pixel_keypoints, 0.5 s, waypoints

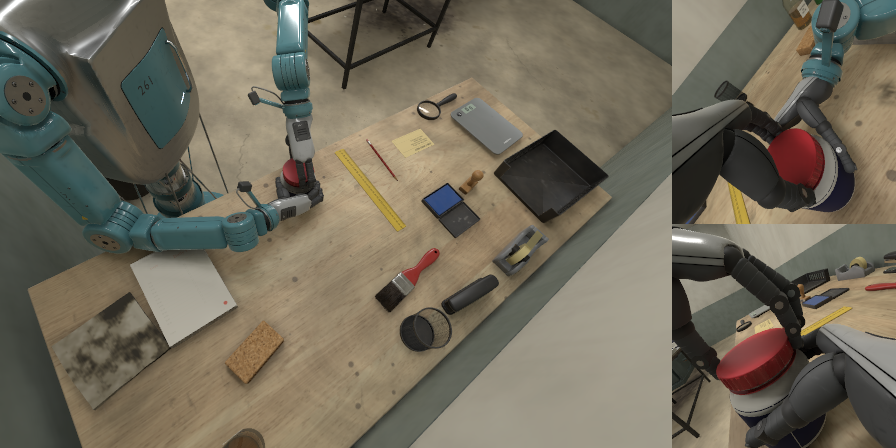R -97 -107 802, 1 -64 77, 99 12 8, 85, tips 15 -8 124, 20 92 125, 4 92 125. L -93 -135 755, -13 44 89, -36 -86 37, 70, tips 16 -6 125, 20 -92 125, 3 -90 125. Camera 723, 13 -45 -88

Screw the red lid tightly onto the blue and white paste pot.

R457480501446436501479442500t500542501i499466496m501483498 L462372510464404508460440508t499455489i500531497m501516498
